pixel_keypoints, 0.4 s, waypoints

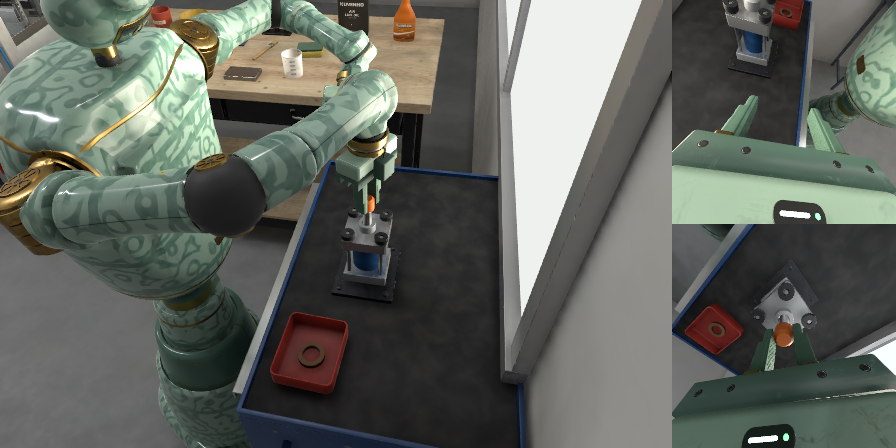R 56 -40 882, 5 70 71, 63 -57 52, 25. L 15 -177 1081, -14 99 -6, -97 -13 19, 70. Base. Camera 795, -5 -70 -71

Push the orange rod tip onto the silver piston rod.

R531397516525483518536468511 L513302502486377500526383500 B500500500
